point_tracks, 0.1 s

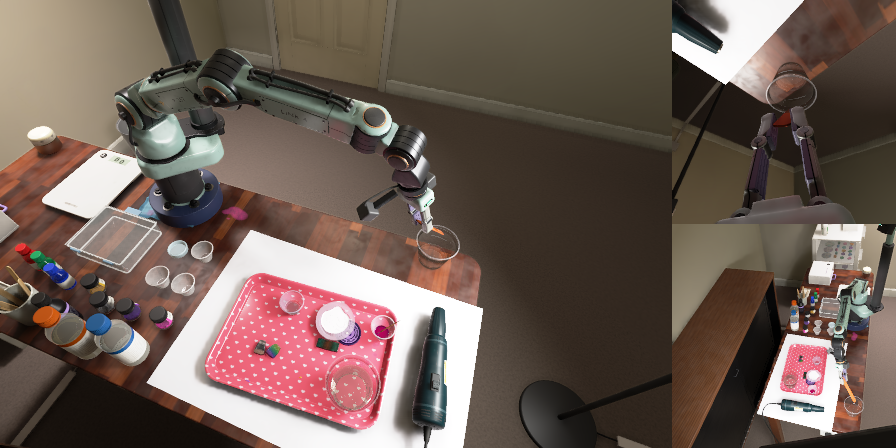R 155 -5 641, 31 48 82, -62 -55 56, 14. Camera 696, 1 -62 -79
0: (411.7, 182.0, 0.543)
1: (427.4, 225.4, 0.632)
2: (413.3, 215.2, 0.651)

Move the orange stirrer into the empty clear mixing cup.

0: (411.8, 183.1, 0.546)
1: (426.3, 225.3, 0.636)
2: (414.5, 216.8, 0.652)
